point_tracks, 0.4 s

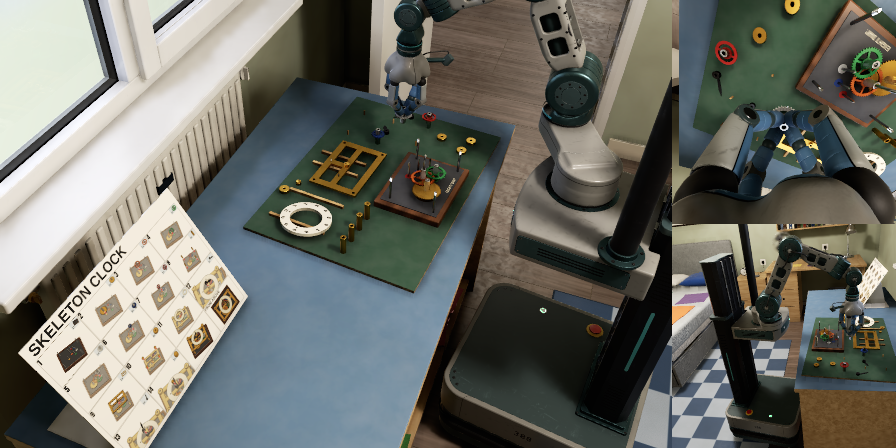R 172 -297 1723, 0 71 70, -69 51 -52, 7, tips 0 -13 157, 13 0 157, 0 13 157, -13 0 158. Base. Camera 1139, 0 -72 -70
0: (406.6, 64.4, 1.639)
1: (406.4, 103.6, 1.730)
2: (399.6, 108.1, 1.716)
3: (0.000, -0.013, 0.157)
4: (0.013, 0.000, 0.157)
5: (0.000, 0.013, 0.157)
6: (-0.013, 0.000, 0.158)
base: (0.000, 0.000, 0.000)

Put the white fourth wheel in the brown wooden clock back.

0: (429.8, 77.1, 1.565)
1: (427.8, 118.2, 1.654)
2: (422.6, 121.8, 1.643)
3: (0.000, -0.004, 0.152)
4: (-0.002, 0.000, 0.149)
5: (0.000, 0.000, 0.150)
6: (0.002, 0.000, 0.149)
